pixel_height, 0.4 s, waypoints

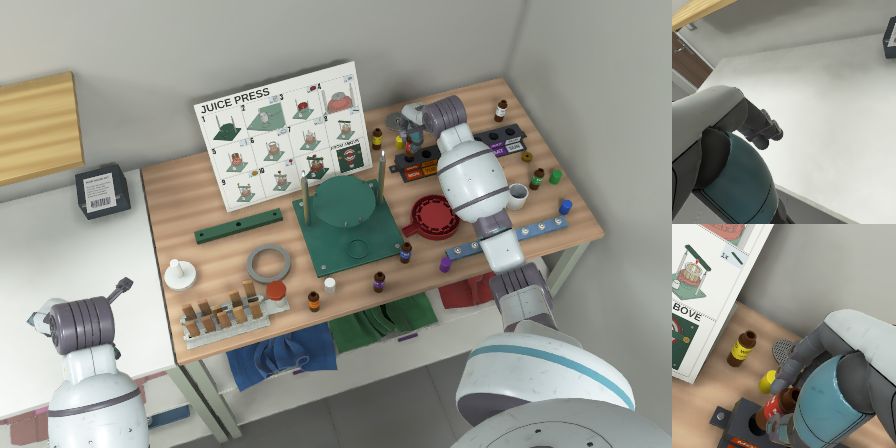R 189 1297 1086, -1 100 0, -23 0 97, 18, tips 22 39 153, 33 78 154, 9 77 154. L -511 1115 448, 0 100 0, 91 0 -41, 119, tips 21 13 152, 30 -130 154, 6 -130 154. Base. Camera 1406, -1 84 54, 100 1 0

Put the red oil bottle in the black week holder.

R410147081500500499486t500512497i499495499m499494498 L081337291t500500500 B500501500
